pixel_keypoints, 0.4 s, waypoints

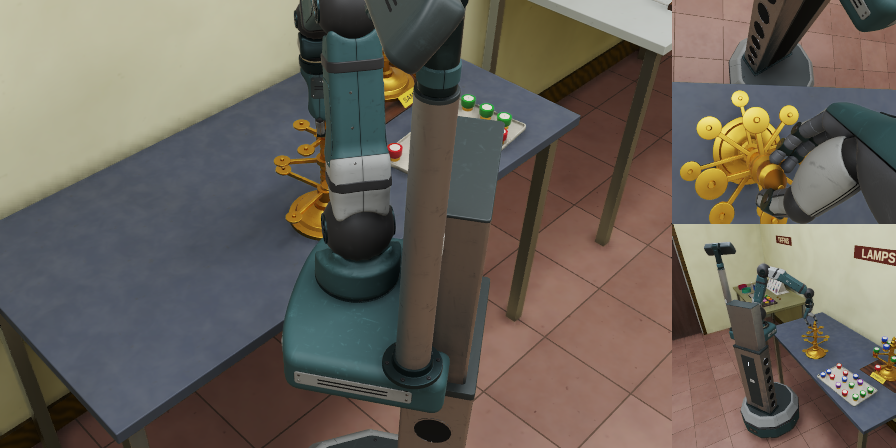R -22 -218 1719, 0 20 98, 0 98 -20, 28, tips 16 24 124, 24 66 125, 7 69 126. Base. Camera 1240, 0 -75 -66

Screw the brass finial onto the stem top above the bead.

R467301506490326499484347503t499506498i500497499m499495498
